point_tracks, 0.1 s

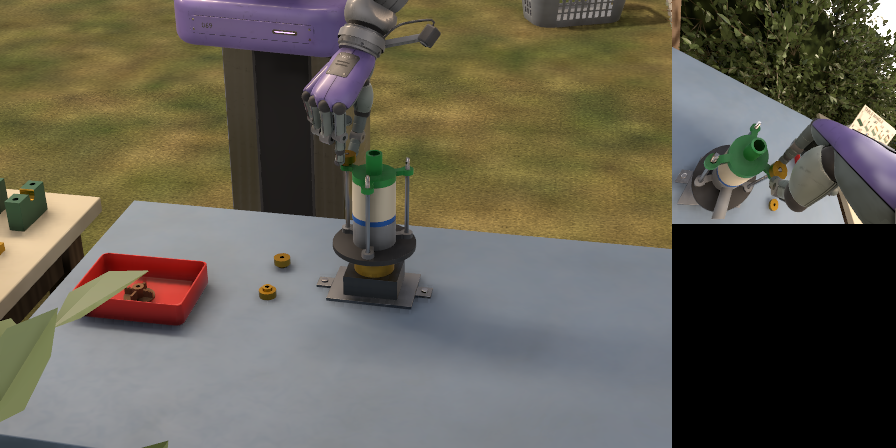R 14 -98 1377, 2 88 47, -58 39 -71, 2, tips 15 31 122, 16 63 122, 7 33 77, -8 29 70, -16 30 60. Base. Camera 1561, -2 -88 -47
0: (343.4, 66.3, 1.321)
1: (349.7, 148.2, 1.385)
2: (340.5, 153.7, 1.369)
3: (0.015, 0.031, 0.122)
4: (0.016, 0.063, 0.122)
5: (0.007, 0.033, 0.077)
6: (-0.008, 0.029, 0.070)
7: (-0.016, 0.030, 0.060)
base: (0.000, 0.000, 0.000)

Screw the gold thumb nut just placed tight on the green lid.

0: (344.3, 67.0, 1.321)
1: (351.6, 150.1, 1.381)
2: (338.3, 152.8, 1.374)
3: (0.017, 0.049, 0.115)
4: (0.018, 0.048, 0.118)
5: (0.007, 0.032, 0.073)
6: (-0.008, 0.028, 0.066)
7: (-0.016, 0.030, 0.059)
